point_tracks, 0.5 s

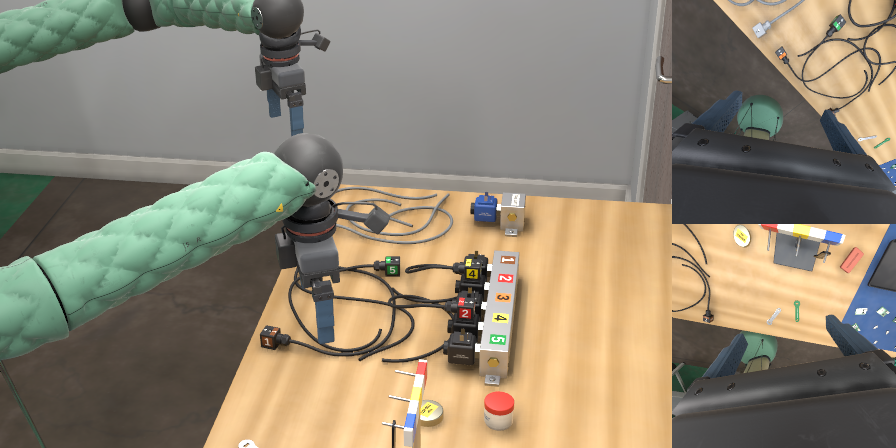R -25 107 1435, 5 83 56, 21 54 -82, 110. L -90 -181 1963, 4 85 52, 37 47 -80, 110. Camera 1148, -4 -86 -52
0: (310.2, 229.0, 1.368)
1: (306.5, 275.5, 1.488)
2: (325.6, 335.2, 1.382)
10: (280.4, 59.8, 1.901)
11: (297.3, 136.7, 1.911)
12: (273.1, 108.2, 2.015)

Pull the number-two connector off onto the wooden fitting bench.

0: (316.6, 250.4, 1.381)
1: (318.0, 290.6, 1.504)
2: (327.3, 355.1, 1.399)
10: (280.5, 59.9, 1.901)
11: (297.5, 136.8, 1.911)
12: (273.2, 108.4, 2.015)
